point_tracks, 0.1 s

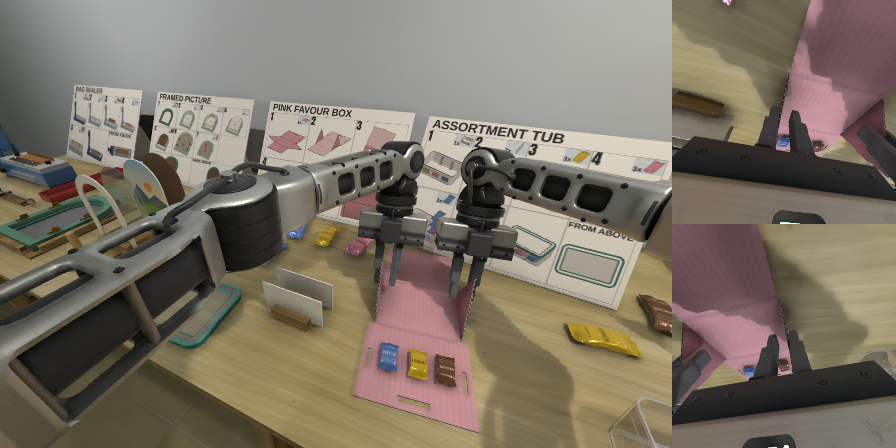R 217 116 477, -9 97 24, 96 15 -22, 16. L 90 96 506, -8 97 23, 96 14 -23, 16. Base. Camera 403, 0 -84 -54
0: (475.3, 222.8, 0.449)
1: (449.6, 287.8, 0.481)
2: (471.8, 292.0, 0.473)
10: (392.9, 211.6, 0.478)
11: (394.1, 277.3, 0.502)
12: (374.5, 273.8, 0.510)
base: (0.000, 0.000, 0.000)

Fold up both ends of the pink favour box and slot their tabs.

0: (476.0, 222.8, 0.448)
1: (450.2, 287.7, 0.481)
2: (472.3, 291.9, 0.473)
10: (392.4, 211.0, 0.478)
11: (393.5, 276.7, 0.502)
12: (374.0, 273.2, 0.510)
